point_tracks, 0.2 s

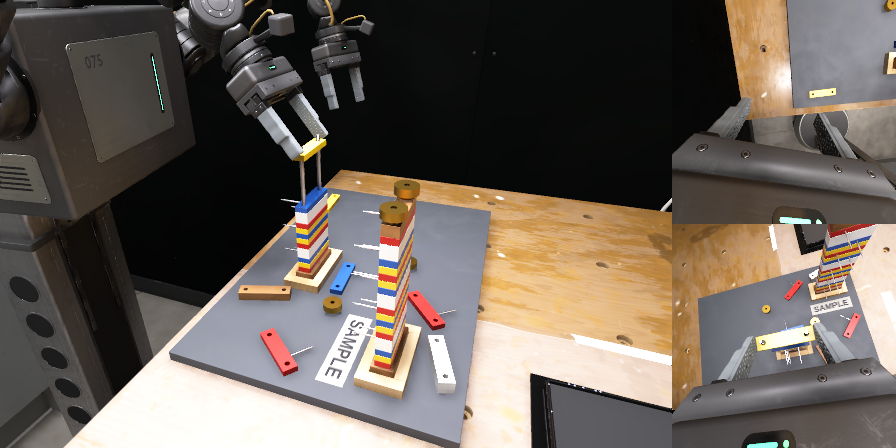R -43 -123 626, 59 79 17, -36 44 -82, 79. L 24 -283 975, 24 92 29, -62 38 -69, 89. Base. Camera 436, -1 -88 -48
0: (254.6, 69.1, 0.606)
1: (319.1, 129.9, 0.666)
2: (290.5, 149.3, 0.585)
10: (332.9, 43.4, 0.940)
11: (330.8, 103.2, 0.938)
12: (359.5, 94.6, 1.013)
base: (0.000, 0.000, 0.000)

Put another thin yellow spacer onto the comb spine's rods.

0: (258.4, 101.3, 0.628)
1: (319.0, 158.4, 0.684)
2: (294.8, 178.3, 0.612)
10: (333.3, 43.6, 0.941)
11: (331.2, 103.3, 0.938)
12: (359.8, 94.8, 1.014)
